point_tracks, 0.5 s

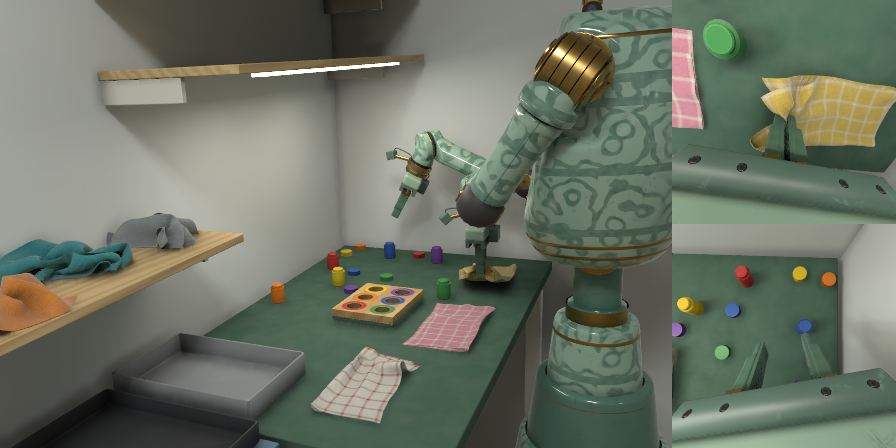R 174 -40 1887, -38 83 41, 21 -35 91, 45. L 360 110 1659, 8 94 32, 43 -33 84, 3. Base. Camera 579, -5 -97 -24
0: (414.9, 172.1, 1.838)
1: (395.1, 212.6, 1.858)
2: (397.9, 204.9, 1.917)
10: (479.4, 221.6, 1.620)
11: (481.2, 265.5, 1.668)
12: (479.0, 269.0, 1.649)
base: (0.000, 0.000, 0.000)

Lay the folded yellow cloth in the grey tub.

0: (414.8, 172.2, 1.838)
1: (395.1, 212.6, 1.858)
2: (397.9, 204.9, 1.917)
10: (479.3, 211.9, 1.615)
11: (480.8, 257.3, 1.658)
12: (478.8, 260.0, 1.641)
